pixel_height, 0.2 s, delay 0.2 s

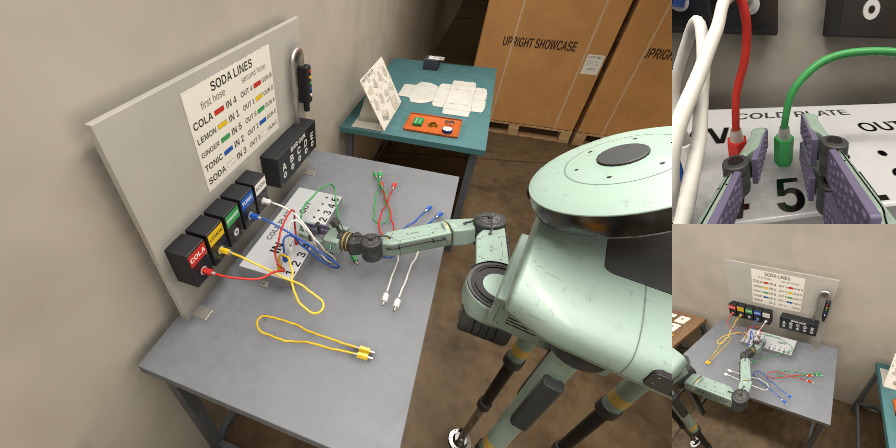R -109 838 910, -86 14 48, 49 -2 87, 28. Base. Camera 915, -1 66 75, 100 1 0

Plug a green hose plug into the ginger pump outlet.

R306230078500500500500
